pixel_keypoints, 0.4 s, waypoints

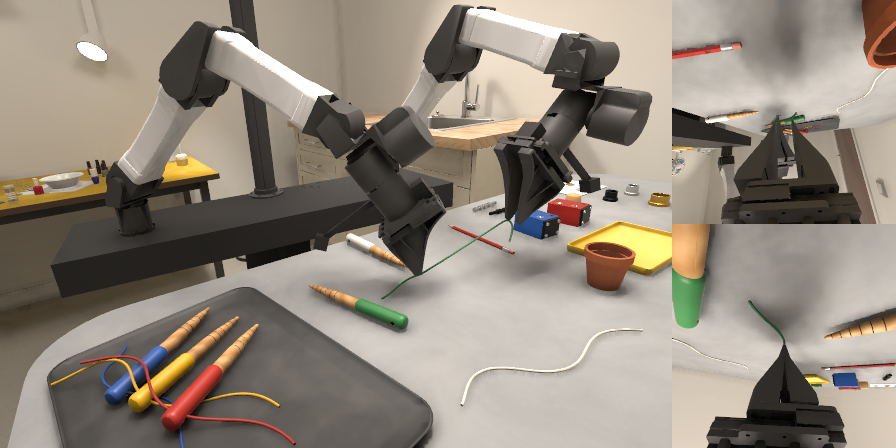R 124 70 598, 64 75 19, 13 -35 93, 0. L 289 -13 610, -60 80 1, 38 29 -88, 20. Camera 312, -6 -94 -34

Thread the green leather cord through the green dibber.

R530480500578570501577561501 L706361501674454491654447490
